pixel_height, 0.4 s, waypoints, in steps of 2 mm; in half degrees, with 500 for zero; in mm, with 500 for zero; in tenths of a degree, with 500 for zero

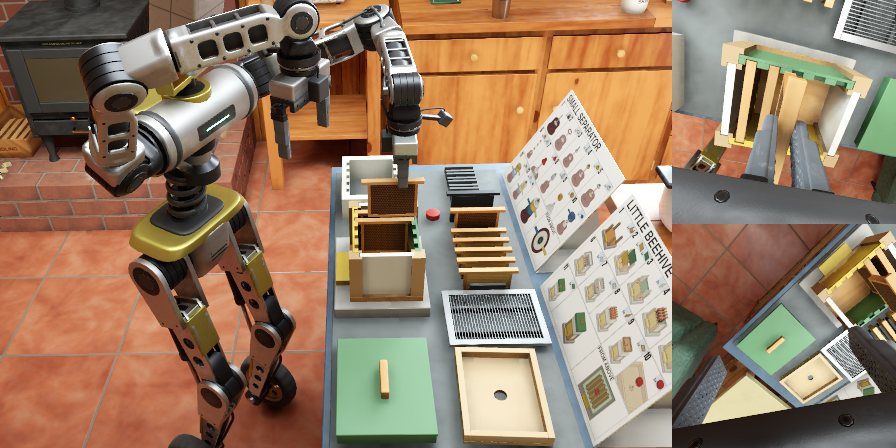R -74 569 984, 0 100 0, 51 0 86, 110. L 112 780 1151, 0 100 0, -1 0 -100, 13. Base. Camera 1877, -2 61 79, 100 4 0

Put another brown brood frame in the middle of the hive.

R304134653 L394188540500500500487 B499500500
